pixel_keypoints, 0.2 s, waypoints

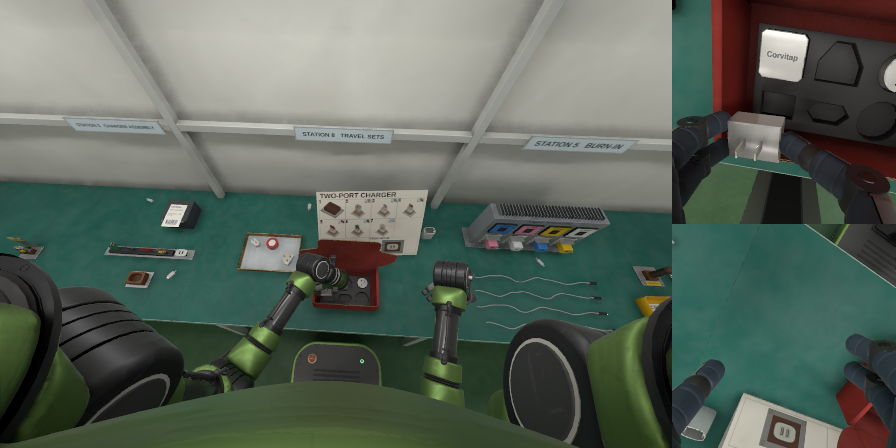R 348 210 839, 0 50 86, -85 46 -26, 94, tips 0 -56 145, 12 55 147, -12 55 147. L -12 238 906, -8 50 86, 100 5 7, 35, tips 0 4 142, 12 -48 147, -12 -48 147. Base. Camera 1014, 0 -51 -86

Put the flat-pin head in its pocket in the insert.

R617574500616578502589606498t500499500i500500500m500501500 L501586535503602530493600533t500492496i500509500m500508500 B500500500
